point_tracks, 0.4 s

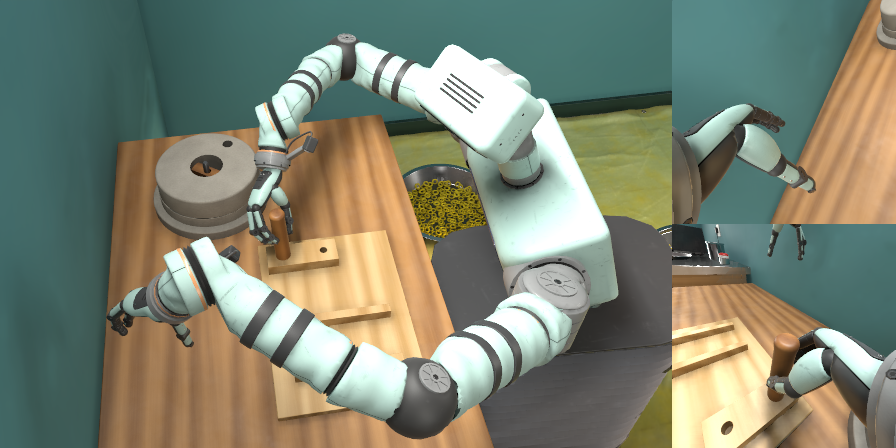R -98 17 1226, 41 87 27, -75 49 -45, 20, tips 13 24 104, 18 55 105, 3 57 105. L -247 149 949, 0 68 74, 96 21 -19, 80, tips 13 7 104, 18 -86 105, 3 -86 105. Base. Camera 1012, 0 -67 -74
0: (250.0, 172.2, 1.194)
1: (288.5, 226.9, 1.235)
2: (270.8, 238.2, 1.217)
3: (0.013, 0.024, 0.104)
4: (0.018, 0.055, 0.105)
5: (0.003, 0.057, 0.105)
10: (137.3, 277.4, 0.861)
11: (188.8, 340.4, 0.939)
12: (122.6, 322.5, 0.959)
13: (0.013, 0.007, 0.104)
14: (0.018, -0.086, 0.105)
15: (0.003, -0.086, 0.105)
base: (0.000, 0.000, 0.000)

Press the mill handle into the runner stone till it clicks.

0: (247.8, 154.5, 1.164)
1: (284.0, 213.2, 1.202)
2: (272.5, 220.3, 1.191)
3: (0.016, 0.048, 0.094)
4: (0.017, 0.038, 0.099)
5: (0.004, 0.047, 0.102)
10: (137.3, 277.3, 0.860)
11: (188.9, 340.3, 0.939)
12: (122.6, 322.4, 0.959)
13: (0.013, 0.007, 0.105)
